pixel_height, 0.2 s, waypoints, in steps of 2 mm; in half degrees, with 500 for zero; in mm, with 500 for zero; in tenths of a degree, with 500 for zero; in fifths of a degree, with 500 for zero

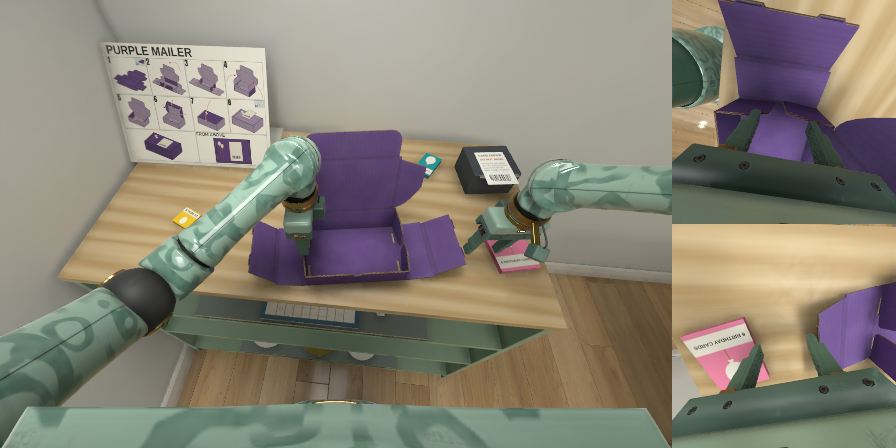R 320 544 318, -14 99 3, -99 -14 -10, 60. L -65 520 335, 0 100 1, 2 -1 100, 64. Base. Head 0 55. Camera 1398, 0 82 57, 100 0 0

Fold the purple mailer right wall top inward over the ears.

R476252411496514498500 L304236435498500500501 B500500500
